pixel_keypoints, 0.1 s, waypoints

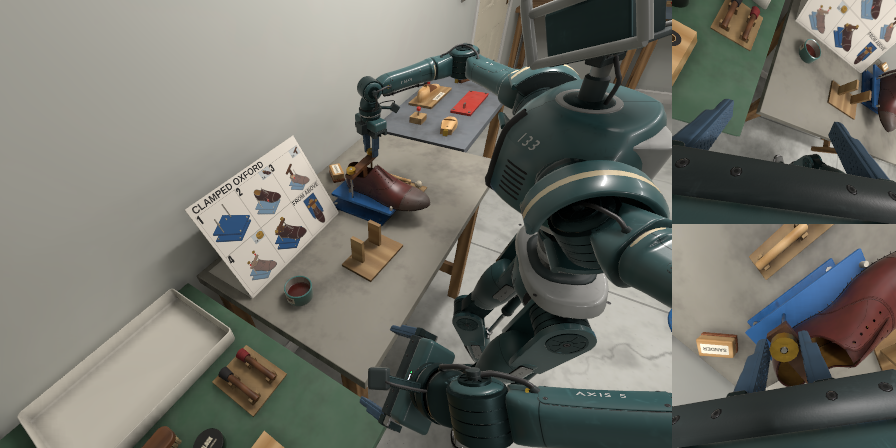R 118 -245 1193, 9 74 66, 52 53 -67, 33. L 77 229 572, -37 14 92, 45 -84 31, 110. Base. Camera 1634, -9 -74 -66

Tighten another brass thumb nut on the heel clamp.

R533340500528384503540395497 L592742500 B500500500
